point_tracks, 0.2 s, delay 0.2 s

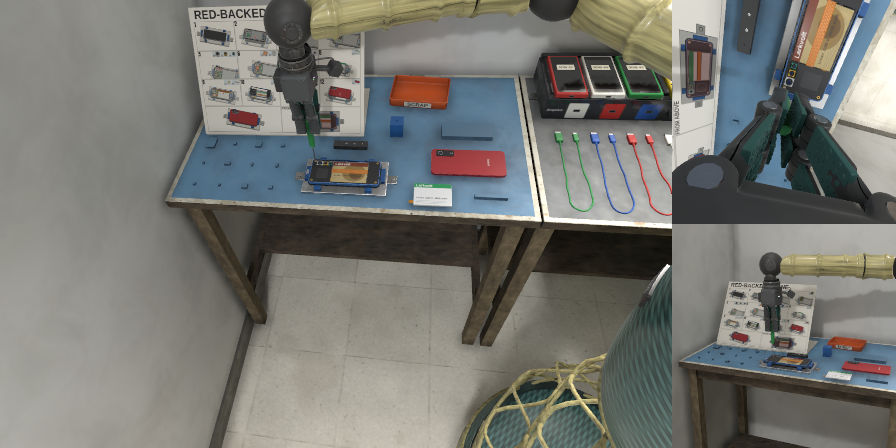R -60 -216 943, 10 59 80, -15 81 -57, 6. Base. Camera 1585, -9 -59 -81
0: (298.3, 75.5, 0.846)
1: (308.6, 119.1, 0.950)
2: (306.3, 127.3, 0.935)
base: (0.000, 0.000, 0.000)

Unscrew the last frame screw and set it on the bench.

0: (297.9, 73.5, 0.843)
1: (309.9, 118.8, 0.944)
2: (304.6, 124.4, 0.934)
